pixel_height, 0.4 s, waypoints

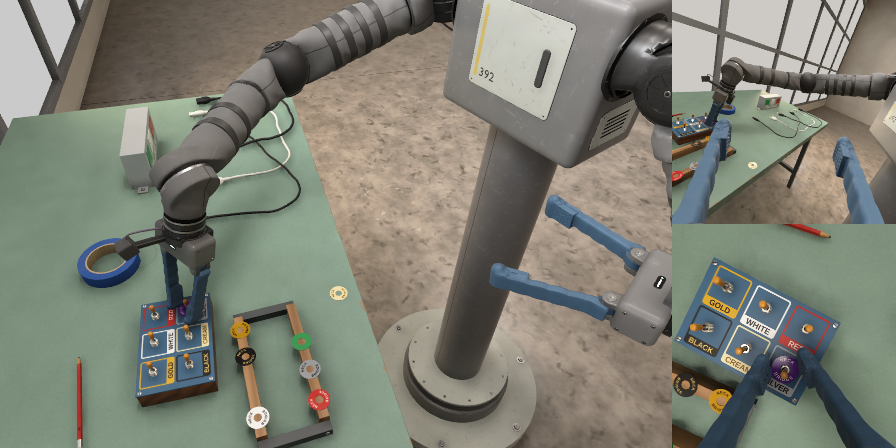R -265 682 516, -17 97 -20, -77 0 64, 33. L 236 427 423, -73 7 68, 67 -12 74, 124. Camera 736, 0 69 73, 100 0 0

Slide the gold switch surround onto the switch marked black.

R183303064500498500513
